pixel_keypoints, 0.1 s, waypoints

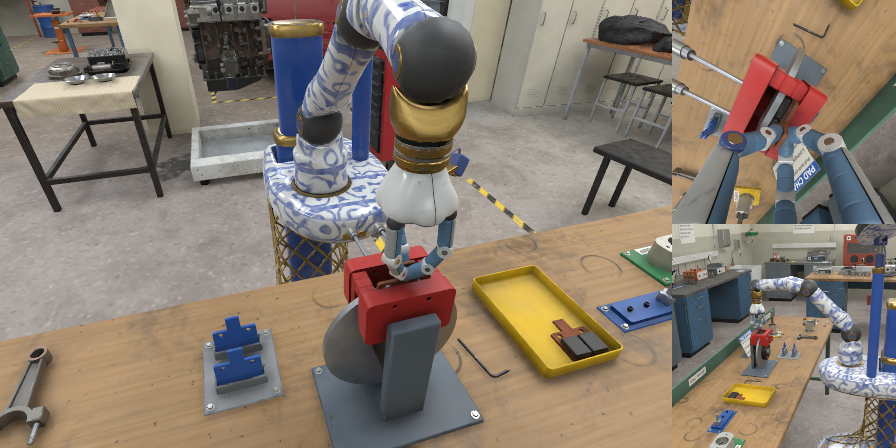R 92 56 503, 1 83 56, 28 54 -79, 0, tips 0 -10 145, 5 5 144, -4 5 145. Base. Camera 608, -1 -83 -56

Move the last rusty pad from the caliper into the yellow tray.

R583396456562507498584553422t500533475i466478462m534477460 B501500500
